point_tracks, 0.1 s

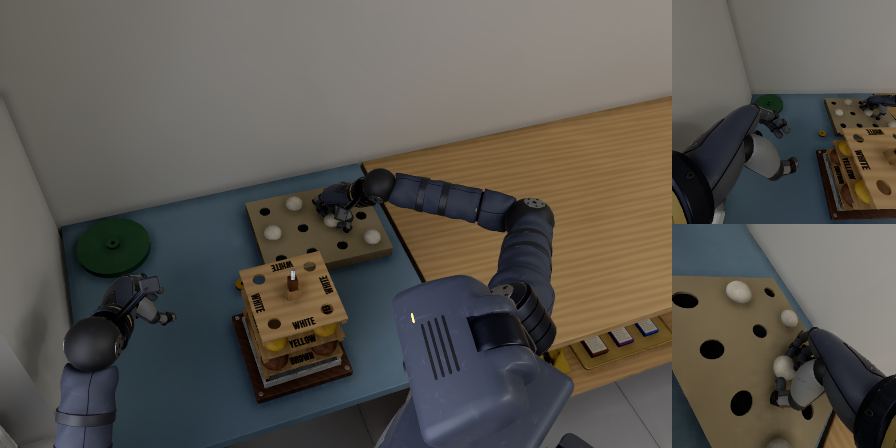R -9 -4 1535, -7 64 76, -75 -54 38, 20, tips 17 22 106, 17 70 107, 6 44 67, -9 40 60, -21 39 55. L -292 134 1075, 42 27 87, 59 65 -49, 40, tips 15 -19 124, 24 -74 126, 6 -74 125, -10 -40 66, -21 -39 60. Base. Camera 1199, 7 -64 -77
0: (334.6, 187.0, 1.443)
1: (337.4, 225.9, 1.527)
2: (324.9, 217.0, 1.543)
3: (0.017, 0.022, 0.106)
4: (0.017, 0.070, 0.107)
5: (0.006, 0.044, 0.067)
6: (-0.009, 0.040, 0.060)
7: (-0.021, 0.039, 0.055)
10: (108.0, 290.5, 0.971)
11: (168.5, 316.2, 1.060)
12: (152.2, 290.8, 1.090)
13: (0.015, -0.019, 0.124)
14: (0.024, -0.074, 0.126)
15: (0.006, -0.074, 0.125)
16: (-0.010, -0.040, 0.066)
17: (-0.021, -0.039, 0.060)
base: (0.000, 0.000, 0.000)

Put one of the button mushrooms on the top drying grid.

0: (334.5, 187.3, 1.445)
1: (335.1, 224.6, 1.532)
2: (327.2, 218.9, 1.541)
3: (0.018, 0.029, 0.105)
4: (0.018, 0.064, 0.106)
5: (0.006, 0.044, 0.064)
6: (-0.009, 0.041, 0.057)
7: (-0.021, 0.040, 0.053)
10: (108.0, 290.3, 0.972)
11: (168.5, 316.0, 1.061)
12: (152.1, 290.6, 1.090)
17: (-0.021, -0.039, 0.059)
